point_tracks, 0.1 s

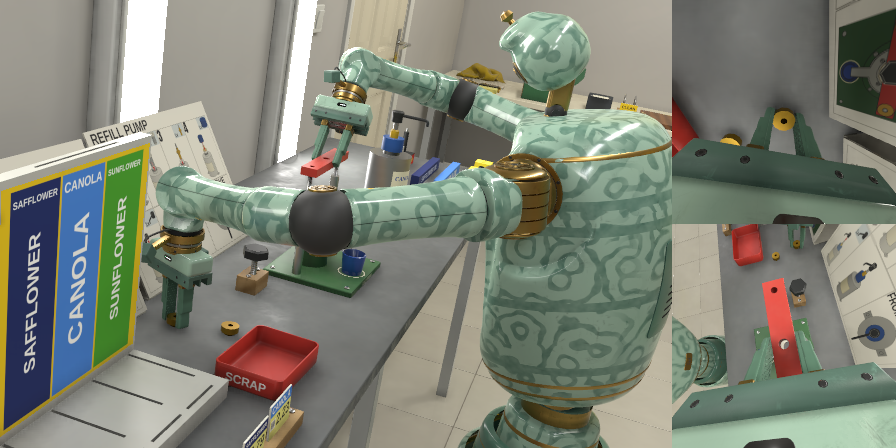R -18 -129 1657, -31 90 -31, -94 -24 26, 32. L -261 150 1391, -13 94 31, -71 -31 64, 27. Base. Camera 639, 15 -94 -32
0: (344.9, 103.9, 1.695)
1: (338.3, 159.6, 1.651)
2: (313.3, 153.9, 1.664)
10: (180.3, 246.6, 1.354)
11: (166.2, 309.7, 1.406)
12: (183.2, 320.7, 1.376)
base: (0.000, 0.000, 0.000)

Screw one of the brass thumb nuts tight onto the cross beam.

0: (345.1, 104.4, 1.695)
1: (336.0, 159.5, 1.652)
2: (315.7, 154.7, 1.663)
10: (180.7, 246.5, 1.353)
11: (168.2, 310.7, 1.403)
12: (181.6, 319.4, 1.379)
